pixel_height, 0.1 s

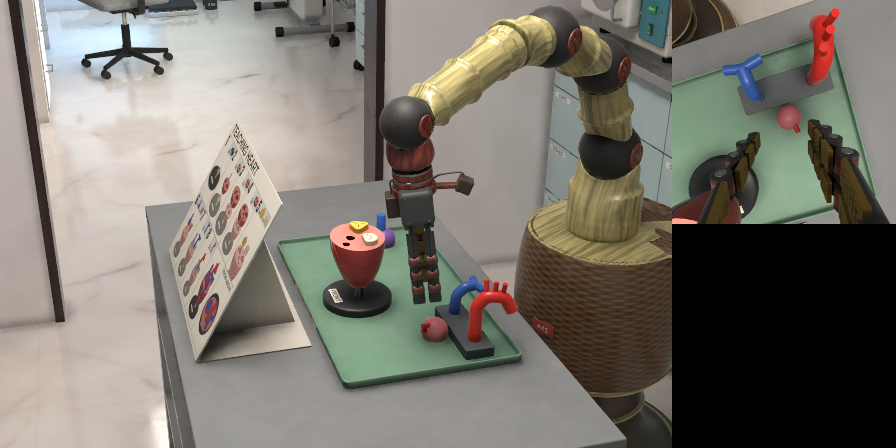R 140 764 1415, 13 99 1, 0 1 -100, 58. Base. Camera 870, 0 42 91, 100 1 0

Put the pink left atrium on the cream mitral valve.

R428288095499486499500 B500500500
